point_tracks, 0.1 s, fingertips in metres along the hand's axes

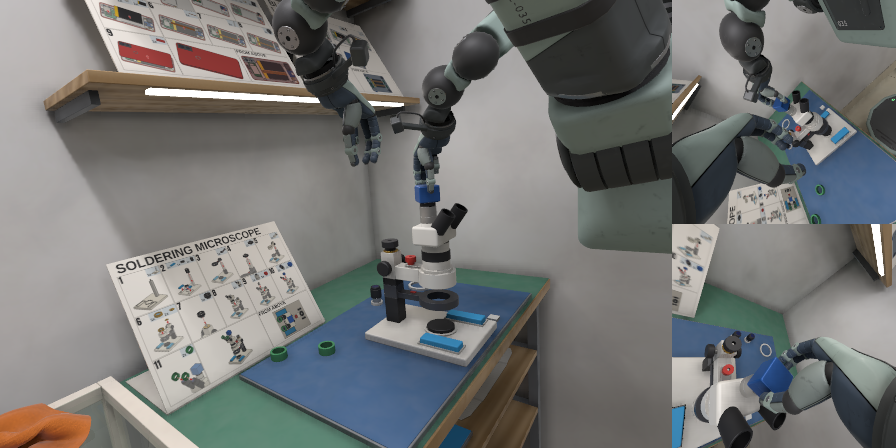R 184 -77 768, 10 98 19, -4 -19 98, 41, tips 12 12 105, 20 66 106, 6 66 106, -8 35 47. L 41 -103 584, 11 98 18, -58 21 -79, 30, tips 12 -18 105, 20 -60 105, 5 -61 105, -9 -34 55. Base. Camera 420, -11 -98 -18
0: (421.7, 124.9, 0.746)
1: (429.5, 186.7, 0.738)
2: (421.3, 184.0, 0.799)
3 thumb: (0.012, 0.012, 0.105)
4 index: (0.020, 0.066, 0.106)
5 middle: (0.006, 0.066, 0.106)
6 ring: (-0.008, 0.035, 0.047)
10: (353.2, 75.0, 0.563)
11: (352.6, 157.4, 0.565)
12: (369.6, 155.1, 0.604)
13 thumb: (0.012, -0.018, 0.105)
14 index: (0.020, -0.060, 0.105)
15 middle: (0.005, -0.061, 0.105)
16 ring: (-0.009, -0.034, 0.055)
base: (0.000, 0.000, 0.000)

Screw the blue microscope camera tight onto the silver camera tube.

0: (421.8, 125.1, 0.746)
1: (431.9, 187.1, 0.732)
2: (419.4, 184.1, 0.805)
3 thumb: (0.012, 0.005, 0.105)
4 index: (0.020, 0.075, 0.106)
5 middle: (0.006, 0.074, 0.106)
6 ring: (-0.008, 0.034, 0.051)
10: (353.2, 75.1, 0.563)
11: (352.6, 157.4, 0.565)
12: (369.6, 155.1, 0.604)
